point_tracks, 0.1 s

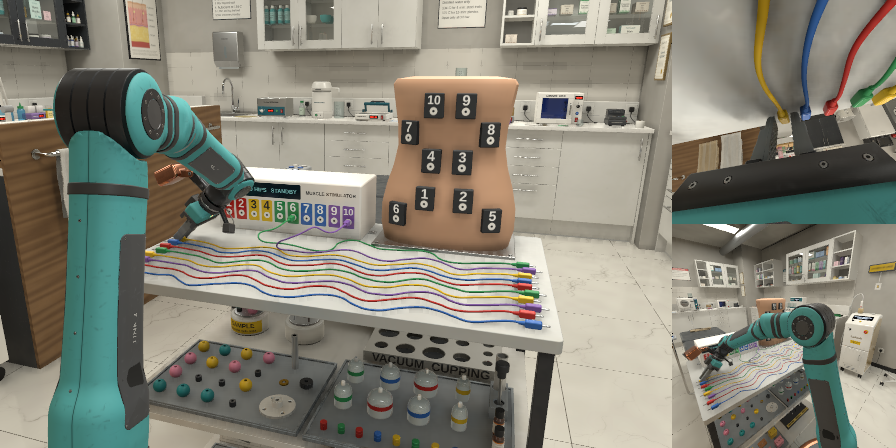R -403 28 1335, -68 62 40, -31 26 -92, 20. Camera 411, 0 -96 -27
0: (207.5, 204.6, 1.287)
1: (185.5, 231.5, 1.354)
2: (176.6, 235.7, 1.317)

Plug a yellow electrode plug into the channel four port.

0: (207.7, 204.7, 1.287)
1: (183.5, 232.7, 1.345)
2: (179.1, 234.8, 1.326)
